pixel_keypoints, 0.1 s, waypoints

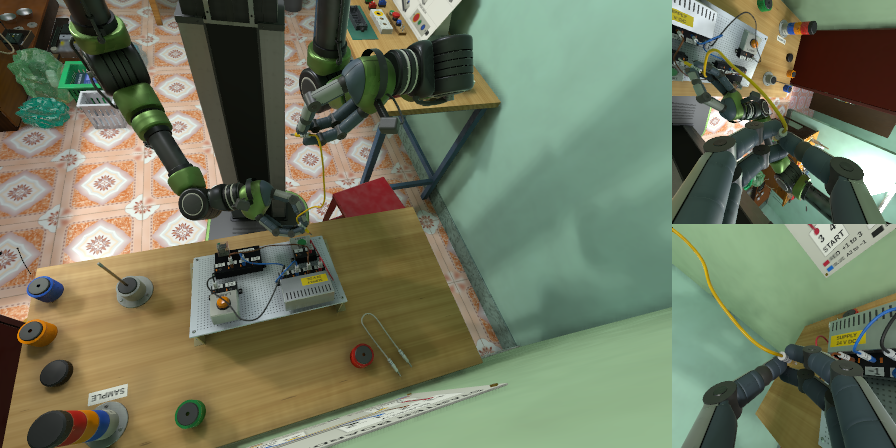R -77 0 694, 88 48 -4, -47 87 17, 0, tips 0 -6 144, 12 10 147, -12 1 144. L -47 -149 489, -83 45 34, -45 -17 -88, 0, tips 0 4 143, 12 -11 147, -12 -2 143. Base. Camera 801, 13 -50 -86

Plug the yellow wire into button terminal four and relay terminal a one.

R418460500466493500462504500t500515492i500482491m500493496 L534286498465352496474362504t500486493i500517492m500505497 B500500500
